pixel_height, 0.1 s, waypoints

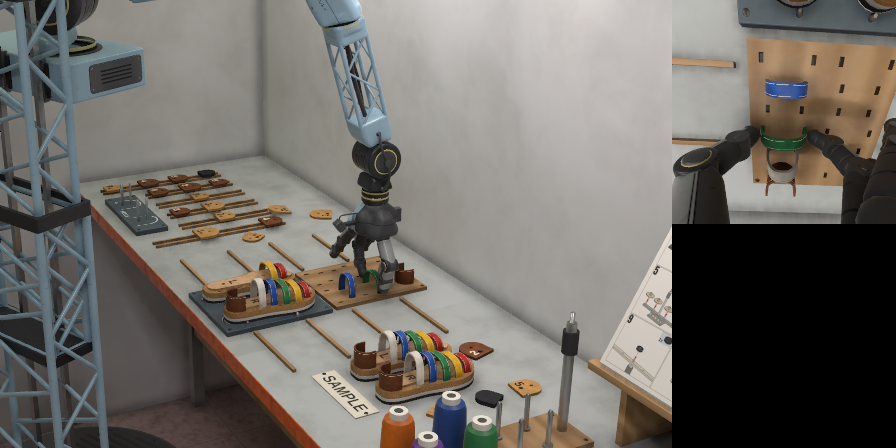R 90 982 2195, -1 100 0, -48 0 88, 64, tips 0 -45 176, 30 125 157, 0 42 178, -30 120 161. Base. Camera 1020, 0 36 93, 100 -1 0

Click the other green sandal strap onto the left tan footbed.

R372274039500501500481t500507500i500500500m500492499r500505495 B500500500
